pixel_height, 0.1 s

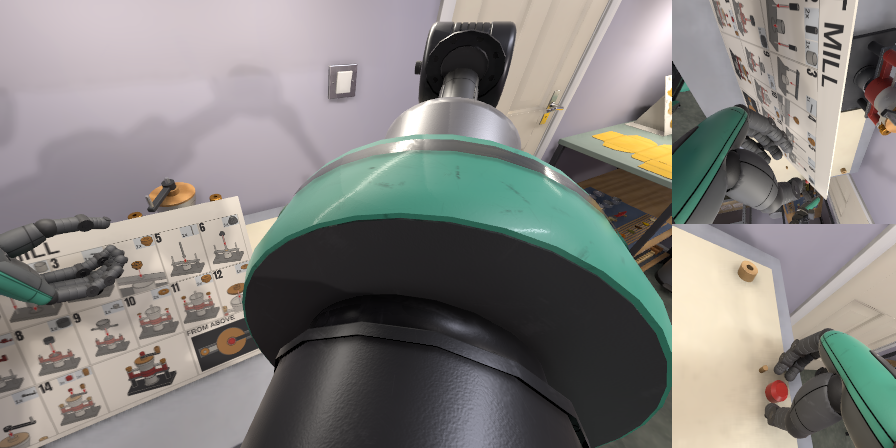R 228 538 669, 0 100 0, 5 0 100, 34, tips 15 23 124, 24 71 126, 6 72 126, -10 40 66, -21 39 60. L -301 281 303, 53 17 83, 4 -98 18, 30, tips 15 -24 124, 21 -69 126, 4 -69 125, -12 -70 122, -28 -72 109. Base. Head -73 38. Camera 565, 3 62 78, 100 -4 0

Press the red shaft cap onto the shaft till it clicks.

R407227027500500500492t500505500i500494500m500494500r500499500l501500500 L102239283500500500501t500500500i500501500m500500500l500500500 B500500500
